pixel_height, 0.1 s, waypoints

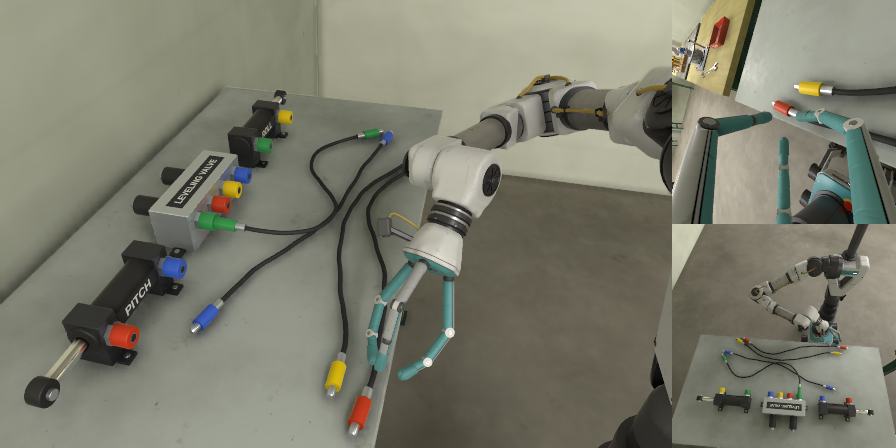R 70 587 448, -42 64 -64, 36 77 53, 39, tips 0 -26 200, 23 13 200, -22 13 200. Base. Camera 644, 0 61 79, 100 0 0

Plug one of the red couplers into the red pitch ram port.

R380372047500500500499t500501500i500500500m500500500 B500500500
